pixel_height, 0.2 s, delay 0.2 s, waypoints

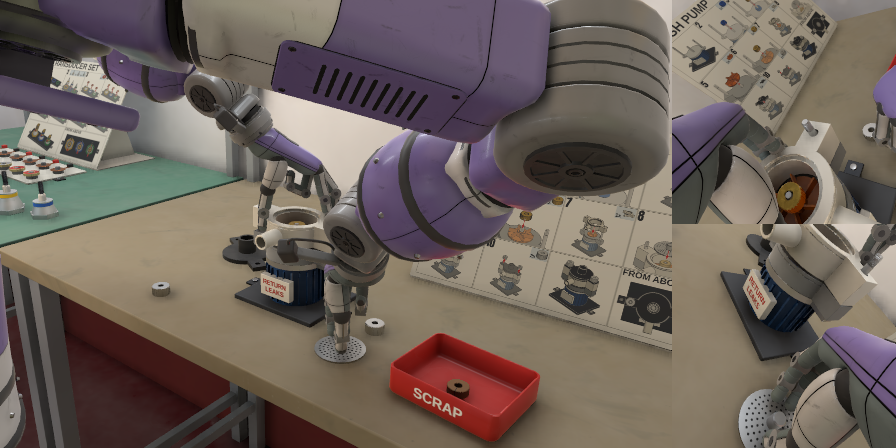R 15 393 677, 0 100 -1, -6 1 100, 25, tips 15 27 124, 23 67 125, 6 67 125, -10 40 66. L -49 287 824, 2 100 -4, -97 1 -25, 84, tips 14 3 125, 23 -98 127, 5 -94 126, -10 -43 56. Base. Camera 416, 1 33 94, 100 -3 0

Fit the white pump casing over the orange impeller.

R339334023500501500501t500500500i500500500m500500500r500500500 L296221126500499500484t503475501i500508502m501513498r500500500 B499501500
